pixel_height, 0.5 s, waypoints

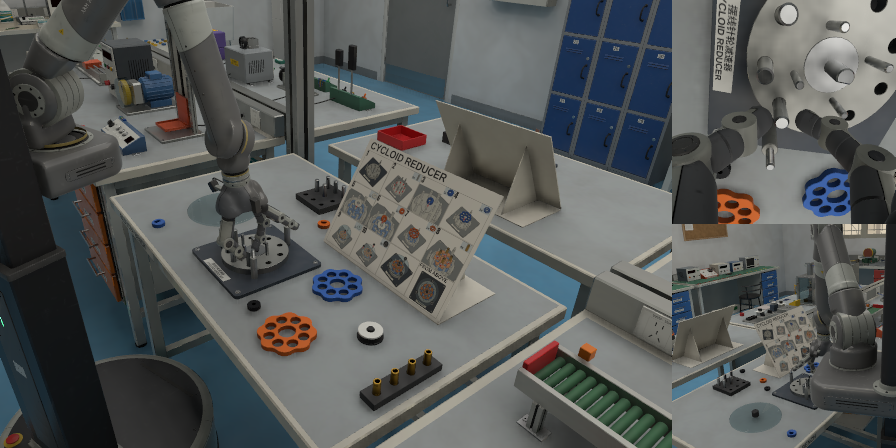R -196 647 1047, 7 100 6, 68 -9 73, 20, tips 0 -23 176, 30 122 160, 0 20 178, -30 124 158. Base. Camera 722, 1 48 87, 100 -2 0

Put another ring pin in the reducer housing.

R248225127499499500504t500498500i500503497m500502500r500502499 B500500500
